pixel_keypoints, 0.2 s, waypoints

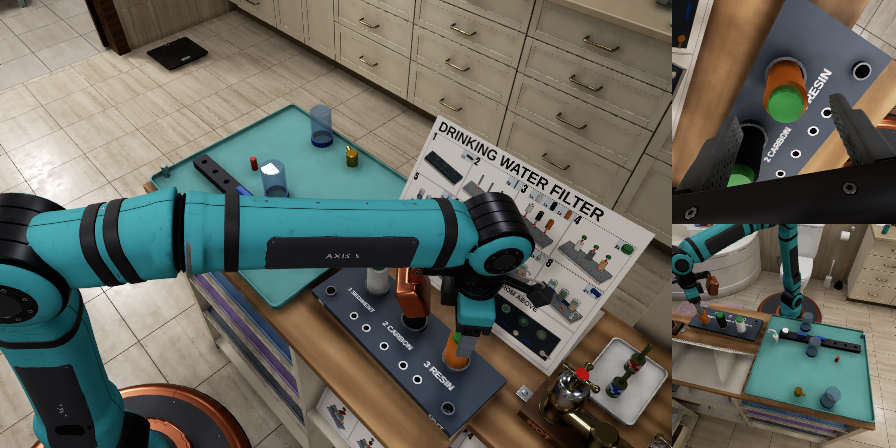R 201 163 791, 3 67 74, -14 74 -66, 73. Camera 844, -3 -67 -74

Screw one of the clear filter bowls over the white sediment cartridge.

R613542519603575518604650516
